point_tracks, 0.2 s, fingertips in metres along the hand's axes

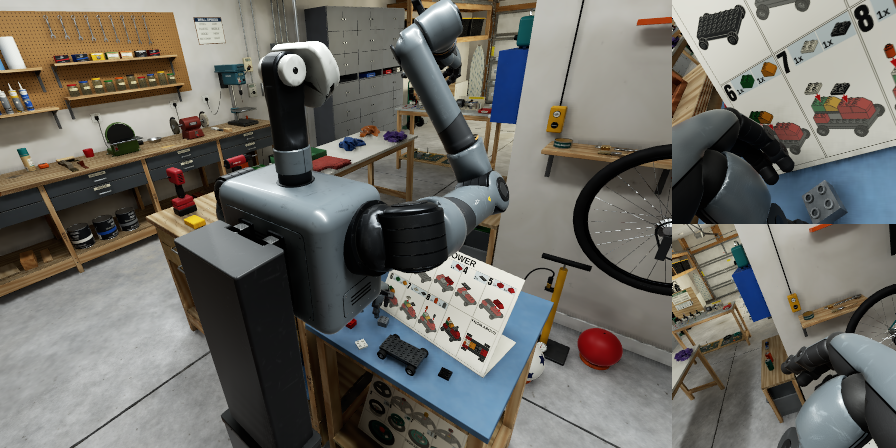R 230 -389 886, -31 18 93, 91 -24 35, 96, tips 17 -13 122, 29 106 123, 6 107 125, -18 107 121. L 149 285 1173, 6 89 46, -45 43 -78, 45, tips 17 -16 124, 26 -78 125, 6 -77 125, -13 -40 67. Base. Camera 1687, -7 -89 -46
0: (454.7, 39.0, 0.774)
1: (406.0, 72.7, 0.866)
2: (443.1, 68.8, 0.907)
3 thumb: (0.017, -0.013, 0.122)
4 index: (0.029, 0.106, 0.123)
5 middle: (0.006, 0.107, 0.125)
6 ring: (-0.018, 0.107, 0.121)
10: (379.1, 278.3, 1.118)
11: (375.5, 313.3, 1.148)
12: (382.3, 301.4, 1.198)
13 thumb: (0.017, -0.016, 0.124)
14 index: (0.026, -0.078, 0.125)
15 middle: (0.006, -0.077, 0.125)
16 ring: (-0.013, -0.040, 0.067)
base: (0.000, 0.000, 0.000)

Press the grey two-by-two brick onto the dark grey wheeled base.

0: (454.9, 39.1, 0.775)
1: (406.2, 72.8, 0.867)
2: (443.3, 68.9, 0.907)
4 index: (0.029, 0.106, 0.124)
10: (379.1, 278.3, 1.118)
11: (375.5, 313.4, 1.148)
12: (382.4, 301.4, 1.199)
15 middle: (0.006, -0.078, 0.125)
